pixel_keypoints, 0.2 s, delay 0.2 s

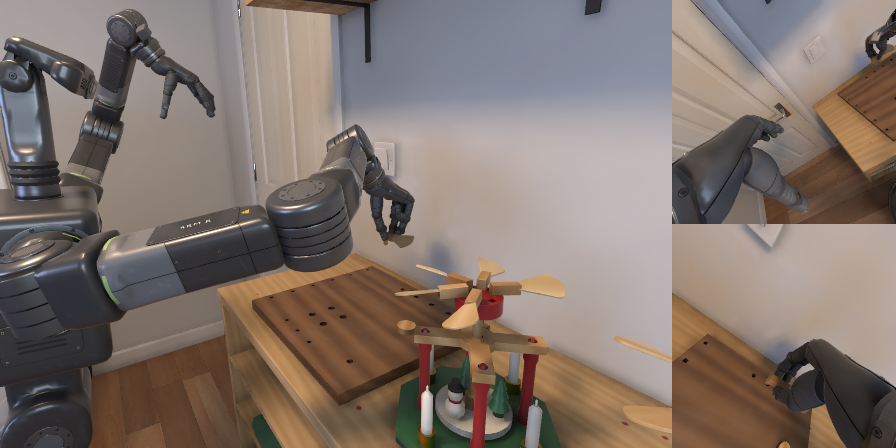R 118 20 871, 5 96 27, 85 -18 49, 8, tips 15 35 124, 24 57 125, 7 57 125, -10 41 57, -22 41 52. L -377 -283 1007, 4 96 27, -86 17 -49, 96, tips 15 12 123, 21 -106 124, 4 -106 125, -13 -107 122, -28 -104 102. Base. Camera 437, -4 -96 -27

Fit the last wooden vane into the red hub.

R569416368565509374573506371t501511496i499494498m500494497r500501500l501500500 L345258499328335499375332499 B500500500
